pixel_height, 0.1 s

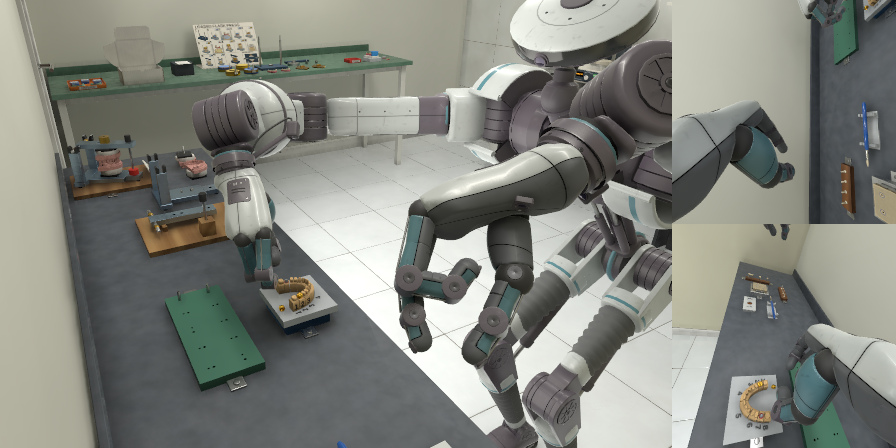R -100 427 690, 22 97 5, 2 5 -100, 19, tips 24 31 133, 25 86 135, 9 55 93. L 90 263 333, -25 70 -67, 96 8 -27, 10, tips 21 -36 153, 23 -80 155, 9 -55 93. Base. Camera 527, 0 44 90, 100 0 0

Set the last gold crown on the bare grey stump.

R273276097501487492494t500503499i500495500m500500500 L448334263500500500499t500500500i500500500m500500500 B500500500
